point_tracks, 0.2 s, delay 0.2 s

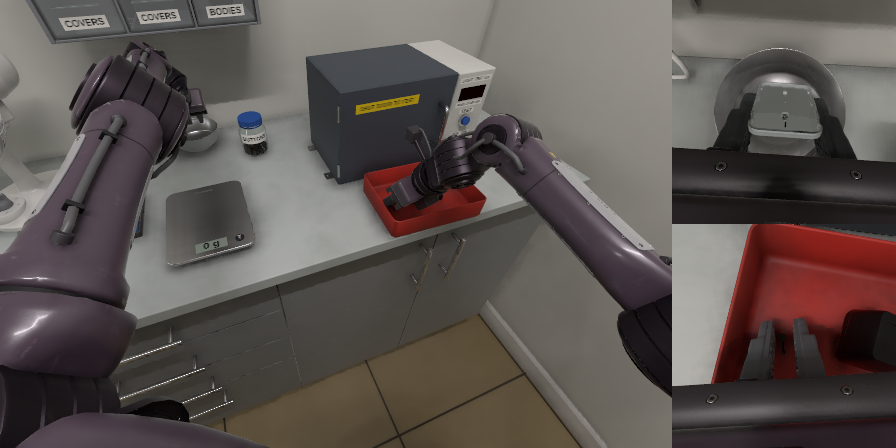R 128 -55 682, -33 20 92, 82 -42 38, 16. L -394 -281 823, -23 4 97, 94 -24 23, 45. Camera 480, 0 -70 -72
0: (424.4, 180.4, 0.571)
1: (386.1, 201.3, 0.675)
2: (398.1, 195.0, 0.689)
10: (175.9, 99.1, 0.706)
11: (201.1, 116.5, 0.830)
12: (175.5, 120.4, 0.815)

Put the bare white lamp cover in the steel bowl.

0: (429.4, 168.1, 0.548)
1: (389.0, 191.7, 0.651)
2: (401.3, 185.4, 0.665)
10: (178.8, 106.1, 0.724)
11: (201.2, 122.9, 0.847)
12: (179.9, 126.2, 0.835)
